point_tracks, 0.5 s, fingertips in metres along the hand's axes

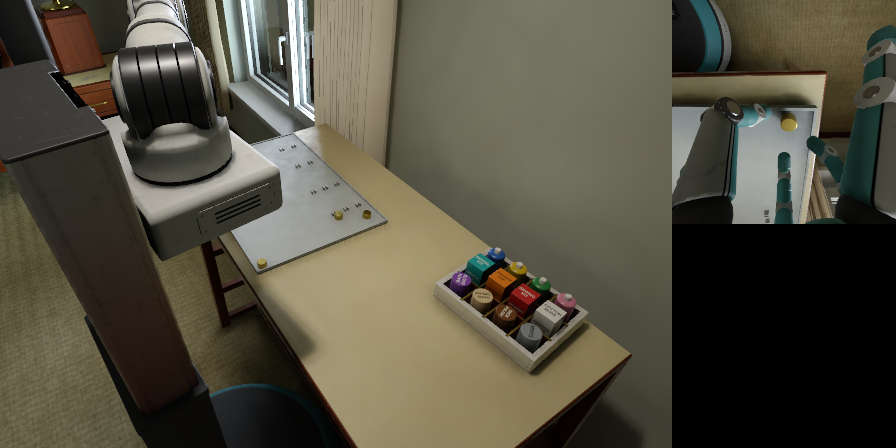R -444 -214 1421, 0 77 64, 38 -60 71, 60, tips 0 -38 147, 113 -36 129, 23 31 147, -22 31 147, -113 -37 129. Base. Camera 799, 0 -77 -64
0: (186.3, 120.7, 1.343)
1: (186.7, 161.7, 1.392)
2: (202.1, 149.2, 1.449)
3 thumb: (0.000, -0.038, 0.147)
4 index: (0.113, -0.036, 0.129)
5 middle: (0.023, 0.031, 0.147)
6 ring: (-0.022, 0.031, 0.147)
7 little: (-0.113, -0.037, 0.129)
base: (0.000, 0.000, 0.000)

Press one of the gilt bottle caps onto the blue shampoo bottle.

0: (188.2, 127.7, 1.364)
1: (191.2, 165.4, 1.423)
2: (200.5, 157.8, 1.458)
3 thumb: (0.000, -0.021, 0.147)
4 index: (0.113, -0.037, 0.129)
5 middle: (0.012, 0.017, 0.147)
6 ring: (-0.013, 0.017, 0.147)
7 little: (-0.114, -0.037, 0.128)
